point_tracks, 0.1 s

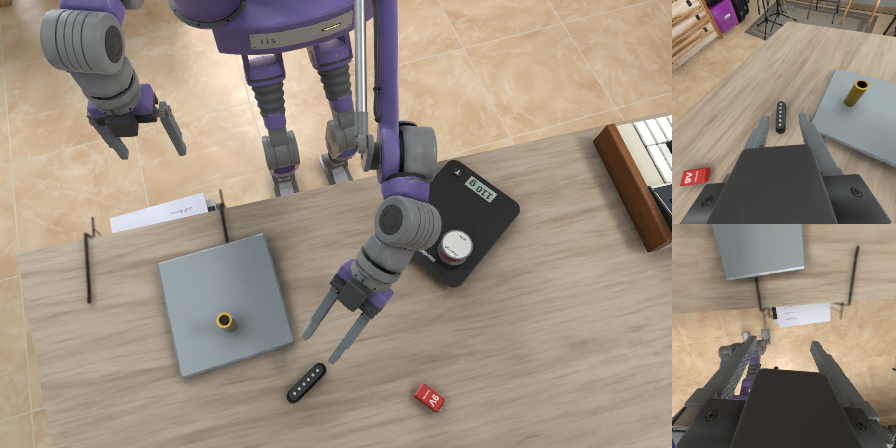R -292 -118 812, 0 39 92, -100 7 -4, 80. L -21 185 791, -50 78 38, -76 -61 25, 43. Camera 900, 1 -39 -92
0: (122.2, 102.8, 0.701)
1: (182.6, 146.4, 0.814)
2: (118.9, 150.7, 0.810)
10: (361.9, 285.7, 0.745)
11: (306.4, 329.2, 0.799)
12: (337.0, 356.3, 0.783)

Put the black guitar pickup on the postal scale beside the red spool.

0: (122.2, 102.9, 0.701)
1: (182.6, 146.4, 0.814)
2: (118.9, 150.7, 0.810)
10: (372.5, 294.6, 0.771)
11: (315.3, 333.9, 0.823)
12: (343.6, 362.1, 0.806)
